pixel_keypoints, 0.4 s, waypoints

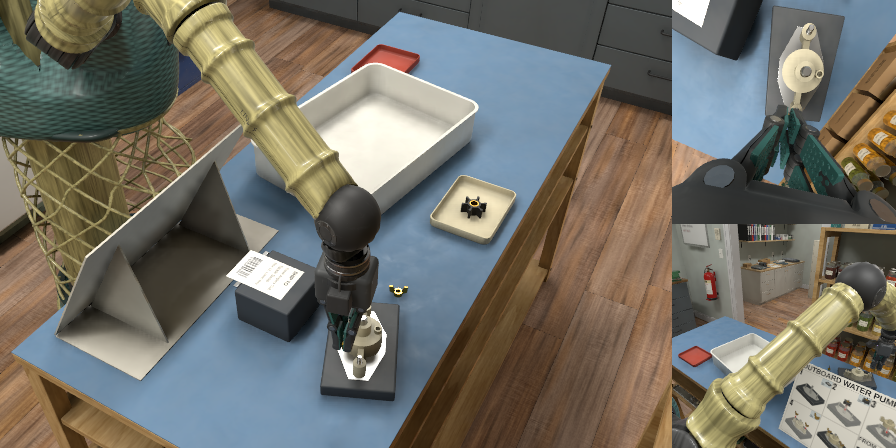R 15 163 1102, 0 74 67, 96 18 -20, 3. Base. Camera 989, 0 -75 -67

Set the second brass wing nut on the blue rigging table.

R469597514468670515474682509 B500500500
